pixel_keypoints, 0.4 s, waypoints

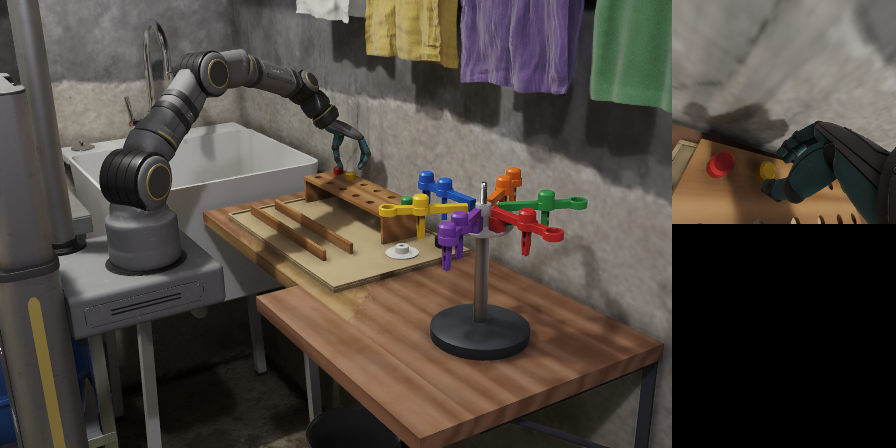R 34 -142 1897, 3 94 34, 100 -3 -2, 33, tips 13 16 104, 18 62 106, 4 62 105. Base. Camera 632, -3 -94 -34

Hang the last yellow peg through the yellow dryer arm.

R512350505501424505526423505t500500500i500501500m500500500 B500500500
